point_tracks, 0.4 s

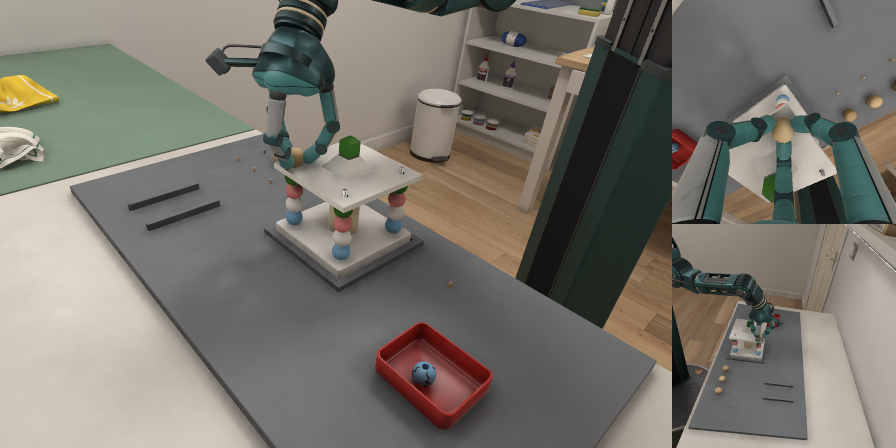R -57 -97 638, -5 82 57, 42 -50 76, 20, tips 0 -19 152, 15 9 151, -16 9 152. Base. Camera 429, 5 -83 -56
0: (293.3, 62.3, 0.570)
1: (286.1, 157.8, 0.623)
2: (300.3, 146.5, 0.653)
3: (0.000, -0.019, 0.152)
4: (0.015, 0.009, 0.151)
5: (-0.016, 0.009, 0.152)
base: (0.000, 0.000, 0.000)

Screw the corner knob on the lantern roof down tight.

0: (292.9, 61.0, 0.569)
1: (281.3, 156.3, 0.622)
2: (303.6, 146.3, 0.651)
3: (0.000, -0.022, 0.152)
4: (0.016, 0.010, 0.151)
5: (-0.017, 0.010, 0.152)
